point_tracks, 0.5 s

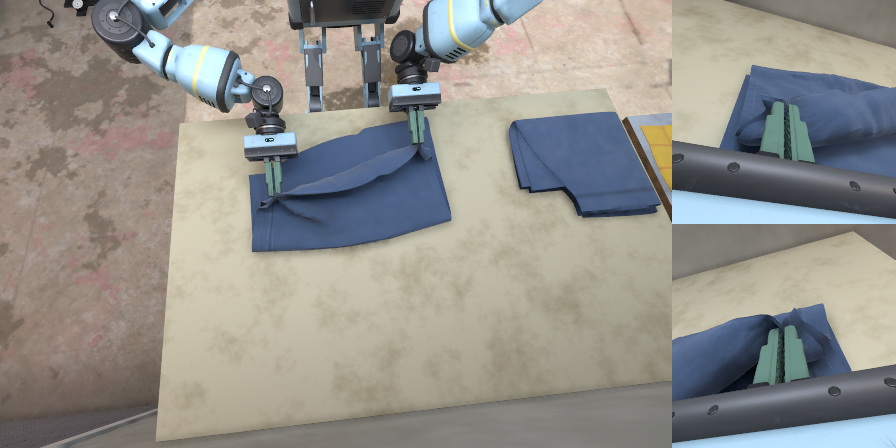R -134 -73 730, 8 100 -1, -100 8 -4, 4. L 190 -198 771, 8 100 -1, -100 8 -4, 3. Base. Camera 739, 0 -35 -94
0: (269.8, 135.9, 0.731)
1: (279.7, 189.5, 0.730)
2: (268.6, 190.4, 0.729)
10: (412.1, 86.6, 0.772)
11: (411.5, 138.2, 0.770)
12: (421.4, 137.5, 0.771)
base: (0.000, 0.000, 0.000)

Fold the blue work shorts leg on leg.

0: (270.0, 134.3, 0.734)
1: (279.4, 187.8, 0.733)
2: (269.2, 188.6, 0.732)
10: (411.6, 85.3, 0.775)
11: (411.2, 136.6, 0.774)
12: (420.5, 136.0, 0.775)
